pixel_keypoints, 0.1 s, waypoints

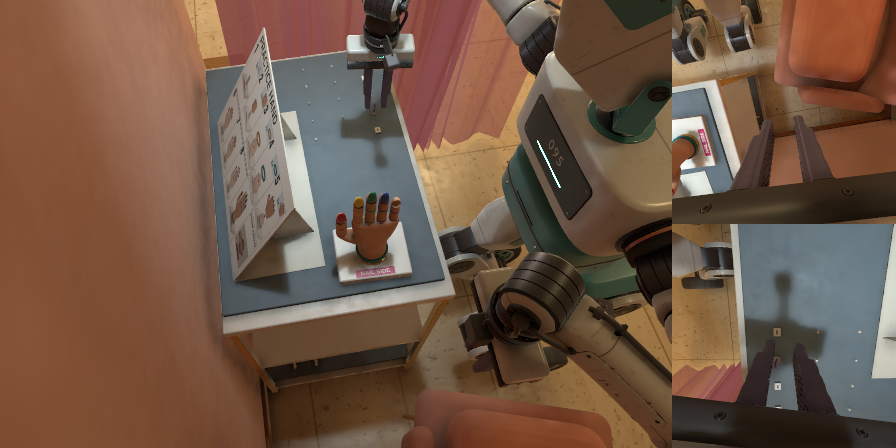R 87 -271 1103, 1 47 88, -100 2 0, 24. L 205 185 714, 2 46 89, 14 88 -46, 25. Base. Camera 1742, -1 -46 -89

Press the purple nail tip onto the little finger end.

R541245560546301556528306553 L665658501646715501637668501 B500500500
